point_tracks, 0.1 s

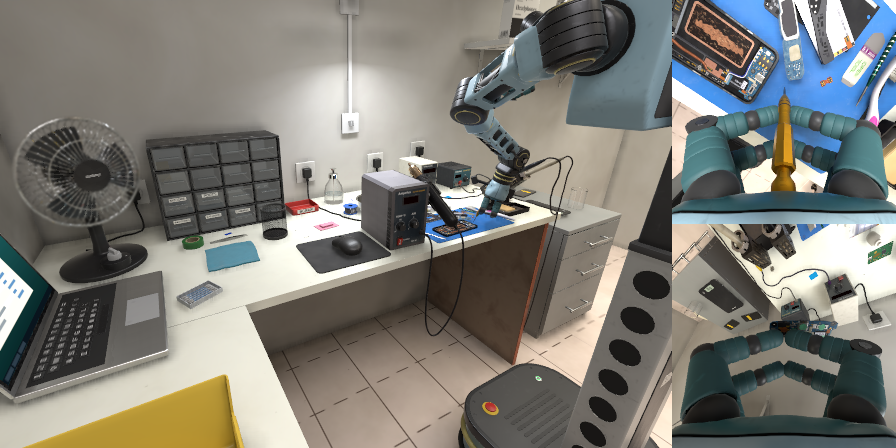R 584 -424 1151, 3 64 77, -100 0 4, 0, tips 19 -8 109, 19 9 109, -19 7 109, -19 -7 108. L 506 -22 1162, -19 86 48, 46 -35 82, 2, tips 19 9 109, 19 -9 109, -19 -5 107, -19 6 107. Base. Camera 1214, -2 -92 -39
0: (522.5, 61.3, 1.058)
1: (511.6, 96.9, 1.150)
2: (505.4, 97.0, 1.151)
3: (0.019, -0.008, 0.109)
4: (0.019, 0.009, 0.109)
5: (-0.019, 0.007, 0.109)
6: (-0.019, -0.007, 0.108)
10: (498.8, 184.5, 1.104)
11: (484.1, 215.6, 1.171)
12: (483.4, 217.7, 1.153)
13: (0.019, 0.009, 0.109)
14: (0.019, -0.009, 0.109)
15: (-0.019, -0.005, 0.107)
16: (-0.019, 0.006, 0.107)
base: (0.000, 0.000, 0.000)

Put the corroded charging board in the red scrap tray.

0: (522.3, 61.3, 1.058)
1: (511.3, 96.9, 1.150)
2: (505.3, 97.0, 1.151)
3: (0.019, -0.006, 0.108)
4: (0.019, 0.006, 0.107)
5: (-0.019, 0.005, 0.108)
6: (-0.019, -0.005, 0.108)
10: (492.2, 182.2, 1.109)
11: (483.1, 214.7, 1.170)
12: (482.1, 216.7, 1.154)
13: (0.019, 0.004, 0.105)
14: (0.019, -0.002, 0.103)
15: (-0.019, 0.000, 0.104)
16: (-0.019, 0.002, 0.103)
base: (0.000, 0.000, 0.001)
